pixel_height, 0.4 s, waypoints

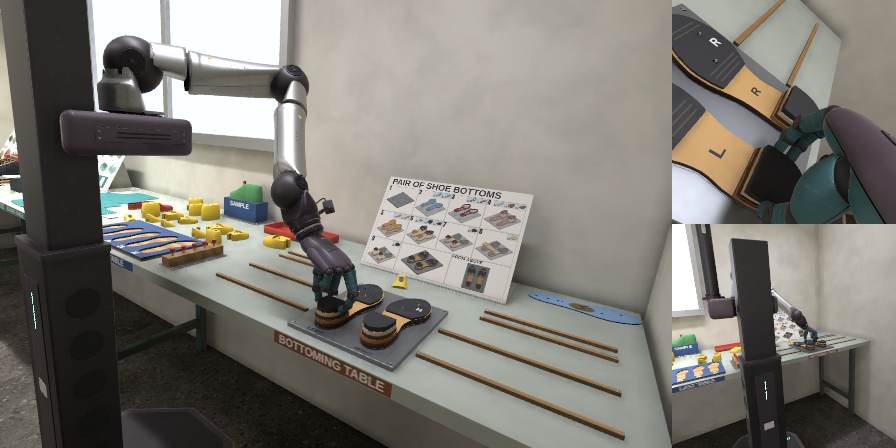R 16 321 703, 0 100 0, 82 0 -57, 48, tips 15 13 125, 24 76 126, 6 75 126, -10 41 57, -22 41 52. Base. Camera 378, 2 23 97, 100 -7 0

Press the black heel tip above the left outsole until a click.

R332299058500500501520t500491500i500511500m500512500r500499503l501499504
